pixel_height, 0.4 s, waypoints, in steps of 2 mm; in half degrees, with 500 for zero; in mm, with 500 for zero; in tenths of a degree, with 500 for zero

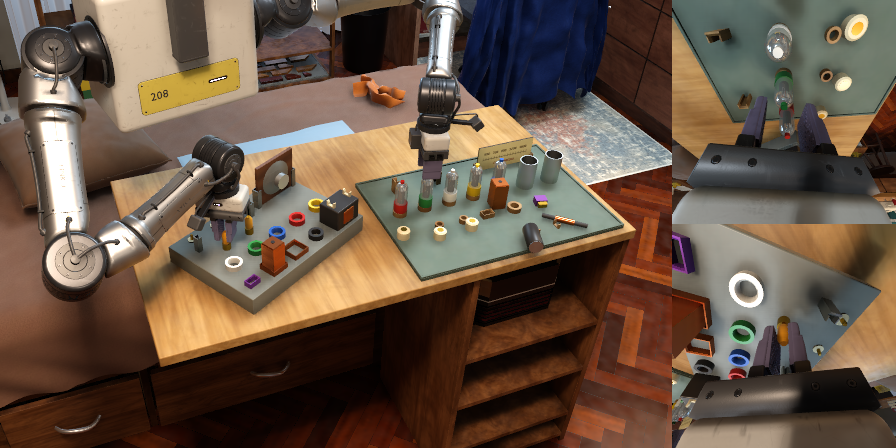R -207 960 1177, 0 100 -1, -98 0 18, 14. L 216 928 1366, 0 100 0, 10 0 -99, 40. Base. Camera 1829, 1 62 78, 100 -1 0

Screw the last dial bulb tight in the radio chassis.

R224230434500533500511
